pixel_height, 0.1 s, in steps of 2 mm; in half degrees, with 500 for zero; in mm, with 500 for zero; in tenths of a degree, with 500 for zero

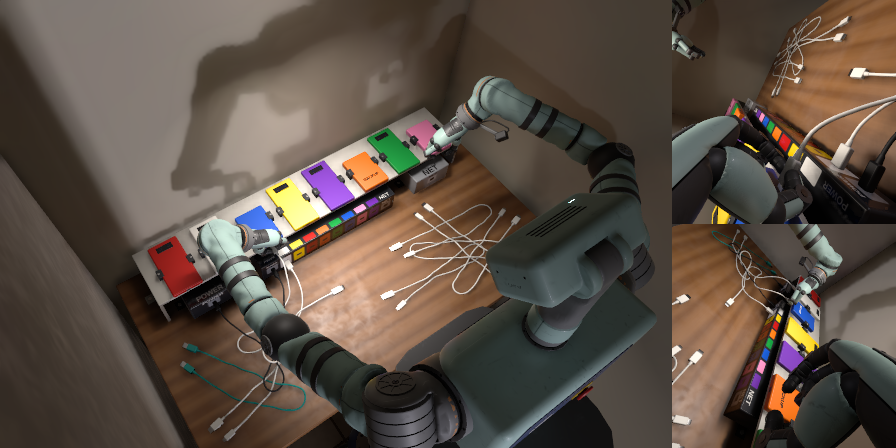R 276 1030 863, -3 100 8, -94 -1 -33, 11, tips 14 22 90, 14 56 91, 5 37 63. L -126 1178 686, 6 96 27, -93 16 -34, 0, tips 21 -32 88, 15 -49 92, 6 -38 52. Base. Camera 2074, 2 84 54, 100 -2 0

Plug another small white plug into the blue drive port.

R438156521500500500501t500500500i500500500m500500500 L271246448500500500501t497482489i505522482m500500500 B500500500
